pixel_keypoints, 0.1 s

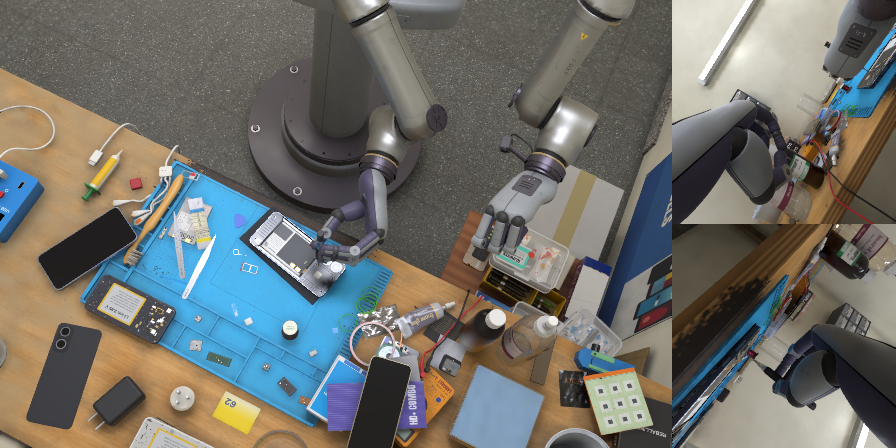R -22 42 1133, -85 50 -19, 53 82 -21, 5, tips 16 40 136, 23 62 138, 6 60 137, -12 58 133. L 252 55 1120, -19 91 38, 61 -20 77, 0, tips 16 -42 112, 24 -56 112, 6 -32 84, -11 -28 74. Camera 1154, 7 -37 -93

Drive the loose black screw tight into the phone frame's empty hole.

R535463507480529500489542502t508536483i498479490m500491495r500498499 L675447500657546502650553498t501491495i500508495m500500498r500500498
